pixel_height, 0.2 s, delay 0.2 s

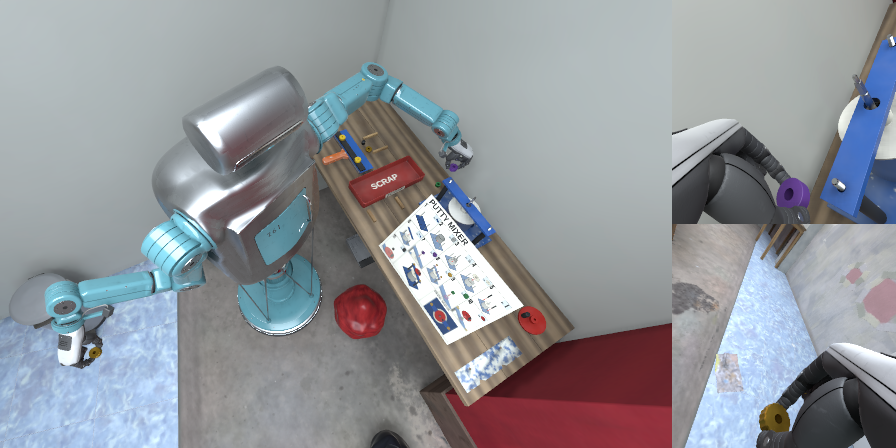R -609 1000 83, 0 100 1, -22 1 -98, 13, tips 16 27 124, 15 65 125, 7 45 63. L 522 916 742, 2 100 0, -100 2 2, 13, tips 15 -28 124, 15 -67 125, 6 -44 63. Base. Camera 1107, 7 88 46, 100 -8 0

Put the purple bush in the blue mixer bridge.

R093352106500500500487t502515496i502486496m500500500 L470179226499500500487t502486496i502513496m500500500 B500500500
